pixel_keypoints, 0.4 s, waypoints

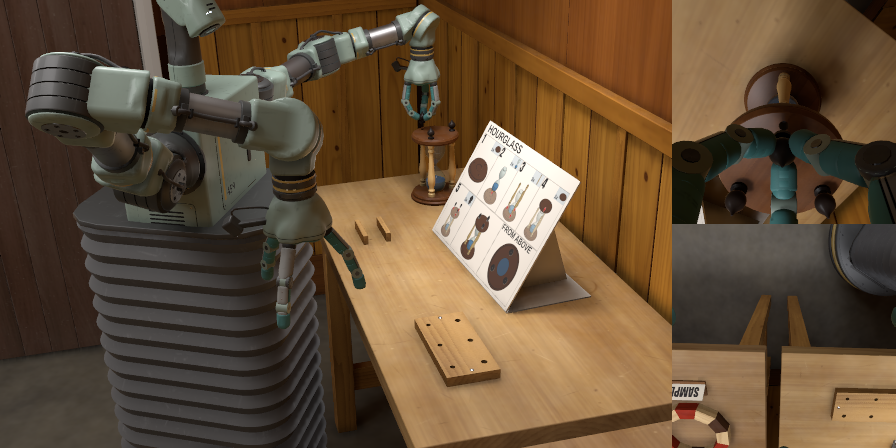R -46 93 1221, 6 91 42, 29 -42 86, 142, tips 0 -82 147, 71 41 147, -71 41 147. L 227 -288 2248, 5 90 43, 28 -42 86, 12, tips 0 13 146, 12 -7 145, -12 -7 146. Base. Camera 1710, -6 -91 -42

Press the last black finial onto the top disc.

R460482500 L585275502586340500584343505t500483491i477510486m521514485 B500500500
